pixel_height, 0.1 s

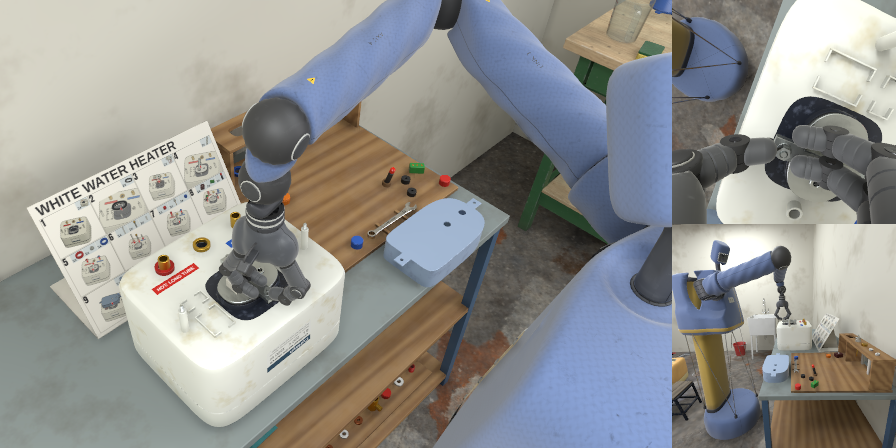R -66 875 714, -1 100 0, -91 -1 41, 13, tips 0 -18 159, 15 17 160, -15 17 160. Base. Camera 1113, 5 70 71, 100 -7 0

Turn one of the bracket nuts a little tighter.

R265292239500480500501t500499499i500500500m500500500 B500500500
